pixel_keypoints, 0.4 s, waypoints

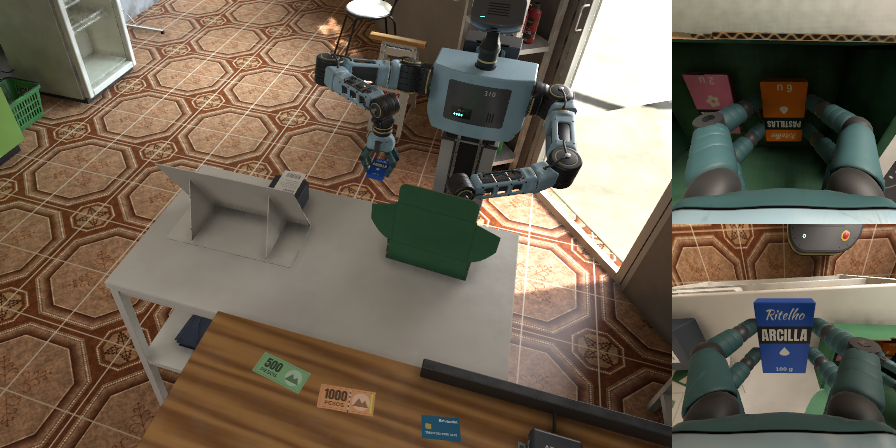R 136 -180 1659, -2 73 69, 94 25 -23, 50, tips 19 -32 131, 19 34 131, -19 33 131, -19 -33 131. L 343 63 1594, -2 73 68, 93 26 -25, 39, tips 18 28 131, 19 -28 131, -19 -28 131, -19 28 131. Base. Camera 2022, 2 -73 -68

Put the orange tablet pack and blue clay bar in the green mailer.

R544367500533412499550417501t500508499i500486498m500486497r500513498 L617486501621534500599524501t500504500i500497500m500497500r500503500 B500500500
